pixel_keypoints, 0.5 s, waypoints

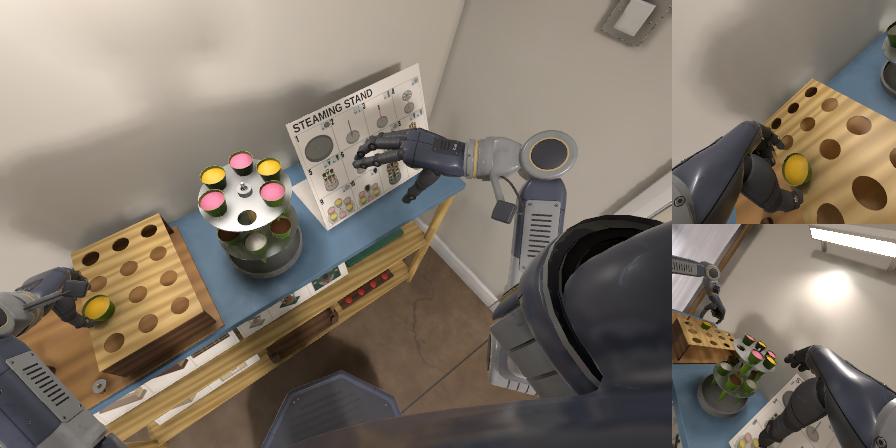R 86 -78 551, -55 30 78, -78 -52 -35, 96, tips 15 -12 123, 21 106 124, 4 106 125, -13 107 122, -28 104 102. L -479 152 595, 0 55 84, 46 74 -48, 44, tips 15 -6 124, 15 -87 125, 6 -43 74, -10 -40 66, -21 -39 59. Base. Camera 734, 0 -54 -84

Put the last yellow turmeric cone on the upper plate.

L204580507255640505252593509t500501500m500500500r500500500l500500499 B500500500
